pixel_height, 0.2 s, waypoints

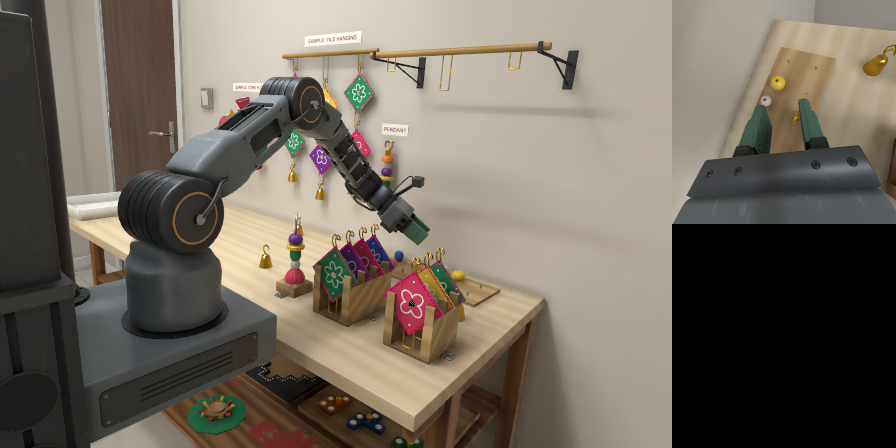R 226 287 1037, 77 60 -22, -29 2 -96, 36. Base. Camera 410, 1 25 97, 100 -5 0

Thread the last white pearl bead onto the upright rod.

R436241101499507496500 B500500500
